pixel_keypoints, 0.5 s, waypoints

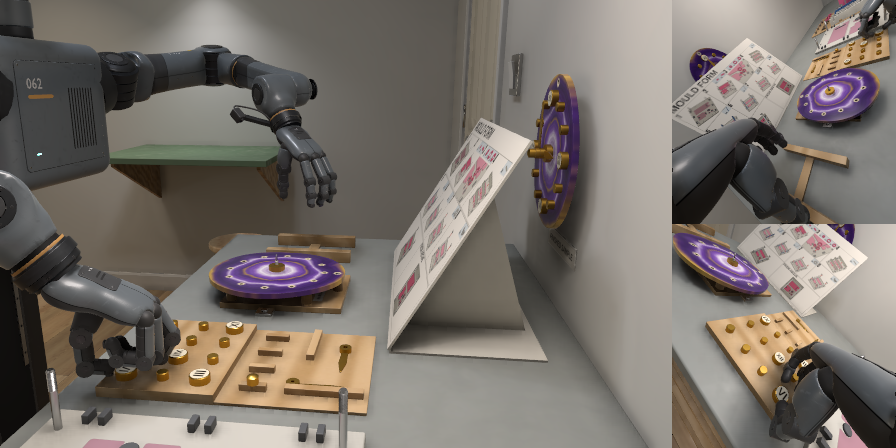R -227 164 604, 0 97 25, 98 -5 19, 13, tips 18 26 108, 26 67 109, 6 44 74, -13 40 67. L -72 -56 1081, -1 97 25, -68 -18 71, 82, tips 17 3 124, 28 -96 124, 6 -96 125, -17 -96 121. Base. Camera 313, 0 -97 -25

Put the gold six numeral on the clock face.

R283573502280729502306724501t500500500i500495500m500500500r500500500 L462364500t500499500i500500500m500500500r500500500 B500500500
